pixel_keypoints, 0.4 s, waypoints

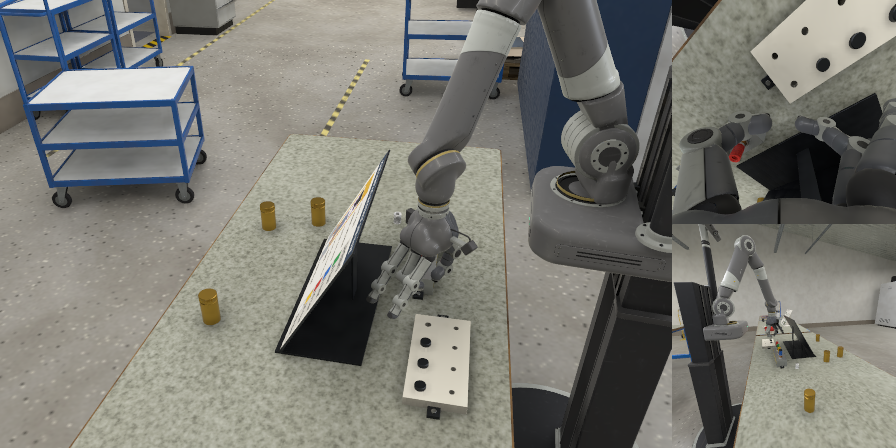R 189 123 1199, 3 84 54, -78 36 -51, 28, tips 0 -27 158, 30 124 157, 0 24 160, -30 124 157. Base. Camera 854, -2 -84 -54

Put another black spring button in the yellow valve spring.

R593582456598647455581659460t500500499i500500500m500499500r500500501
